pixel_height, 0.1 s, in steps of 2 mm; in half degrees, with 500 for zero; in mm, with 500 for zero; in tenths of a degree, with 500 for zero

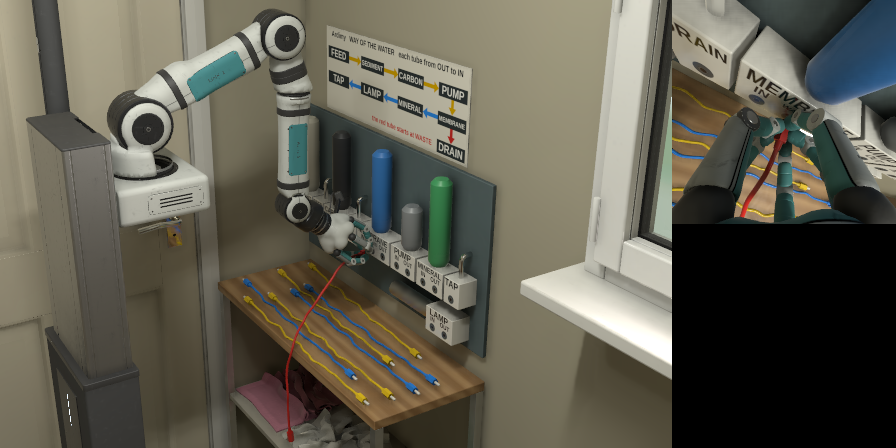R 68 953 2145, 69 63 36, 27 24 -93, 9, tips 0 -11 142, 13 -5 144, 6 9 142, -8 13 144, -14 -6 143. Base. Camera 1956, 0 38 93, 100 1 0

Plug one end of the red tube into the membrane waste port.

R364250502500500500513t499519487i482506487m482470465r510461464l524533468 B500500500
